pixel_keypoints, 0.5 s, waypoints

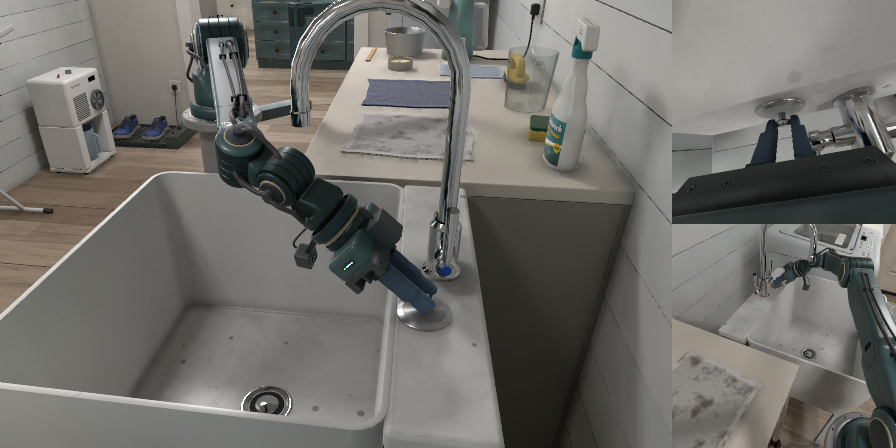R 106 87 635, 75 64 16, 23 -48 85, 19. Camera 1278, -1 -87 -49

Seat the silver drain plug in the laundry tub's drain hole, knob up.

R466478494540582505542567480
